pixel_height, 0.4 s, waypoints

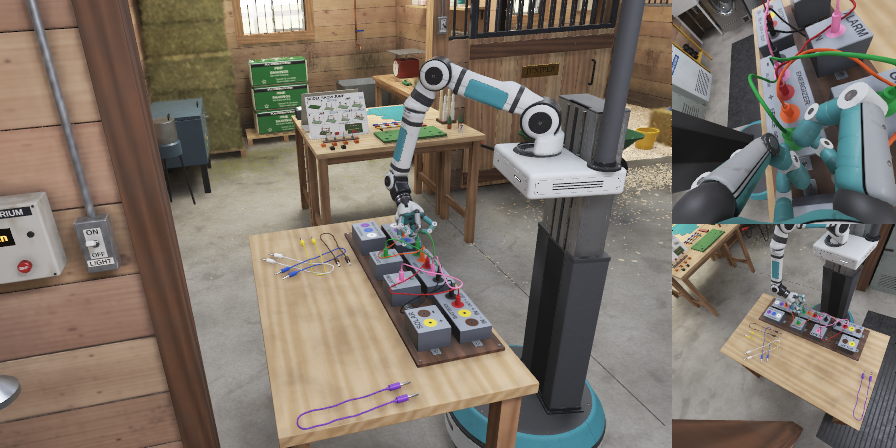R 243 796 1543, 22 60 -77, -40 77 49, 46, tips 0 28 100, 26 -8 108, 20 27 148, -19 25 146, -26 -8 108. Base. Camera 891, -2 42 91, 100 5 0

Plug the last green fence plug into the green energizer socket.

R418239099503499502502t500500500i500500500m500501499r499503501l500500500 B500500500
